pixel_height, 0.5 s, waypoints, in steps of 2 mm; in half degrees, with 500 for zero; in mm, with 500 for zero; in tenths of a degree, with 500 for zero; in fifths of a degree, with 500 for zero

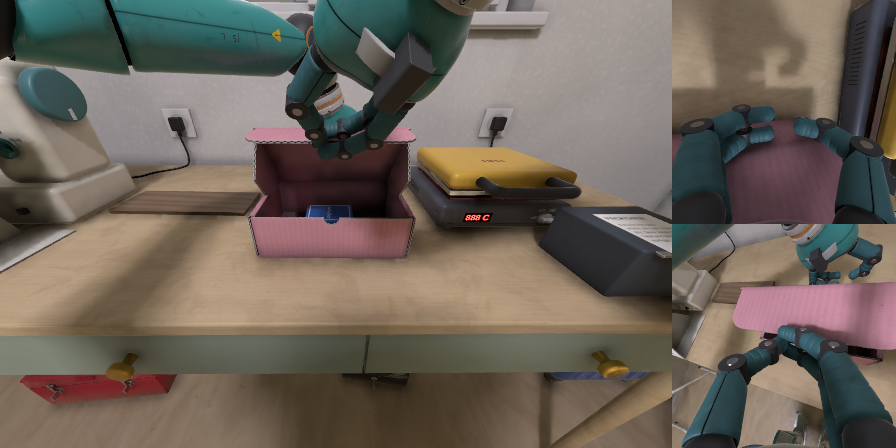R -13 45 245, -41 64 65, 91 30 28, 0, tips 0 -2 144, 12 2 145, -12 3 145. L 44 165 442, 38 90 20, 92 -37 -6, 18, tips 0 18 130, 12 -17 131, -12 -17 131. Base. Head 0 31. Camera 988, 0 52 85, 100 0 0

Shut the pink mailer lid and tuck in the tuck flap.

R324161459502500500500t500509496i500492497m500494498 L356181411500499500499t500500500i500500500m500500500 B500500500
